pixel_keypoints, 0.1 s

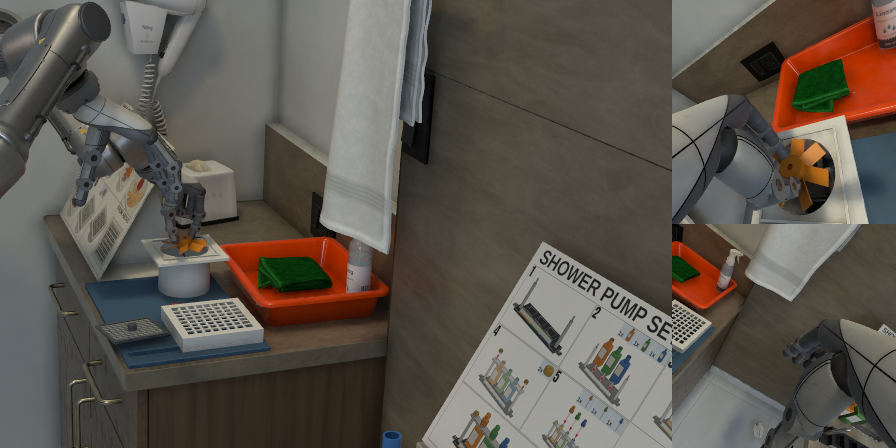R -290 -42 1497, -6 95 32, 93 -6 35, 104, tips 9 -10 133, 25 112 135, 7 113 135, -11 113 131. L -290 20 2077, -6 94 32, -67 20 -71, 12, tips 15 -31 134, 16 -71 135, 7 -48 68, -11 -47 60. Base. Camera 818, 6 -95 -32

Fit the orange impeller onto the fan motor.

R289325500 L349428501343519503351516499t501489497i502511497m500500500r500500500 B500500500
